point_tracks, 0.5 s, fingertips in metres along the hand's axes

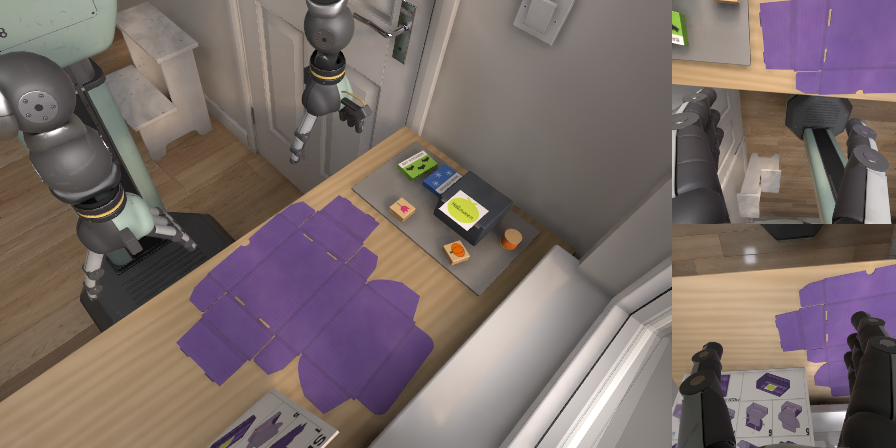R -300 57 672, -5 56 83, 72 -55 42, 126, tips 0 -75 145, 23 74 147, 0 74 147, -23 74 147. L -22 -170 858, -5 56 83, -72 55 -42, 126, tips 0 76 145, 23 -74 147, 0 -74 147, -23 -74 147. Base. Camera 1608, 5 -56 -83
0: (109.9, 215.7, 0.573)
1: (93.7, 289.6, 0.642)
2: (180.7, 233.8, 0.702)
3 thumb: (0.000, -0.075, 0.145)
4 index: (0.023, 0.074, 0.147)
5 middle: (0.000, 0.074, 0.147)
6 ring: (-0.023, 0.074, 0.147)
10: (325.7, 86.2, 0.758)
11: (295.2, 154.4, 0.827)
12: (350.1, 119.5, 0.888)
13 thumb: (0.000, 0.076, 0.145)
14 index: (0.023, -0.074, 0.147)
15 middle: (0.000, -0.074, 0.147)
16 ring: (-0.023, -0.074, 0.147)
base: (0.000, 0.000, 0.000)

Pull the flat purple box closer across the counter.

0: (130.0, 242.6, 0.585)
1: (129.4, 323.1, 0.648)
2: (179.6, 242.8, 0.724)
10: (333.5, 105.0, 0.770)
11: (319.8, 177.9, 0.836)
12: (344.1, 125.2, 0.909)
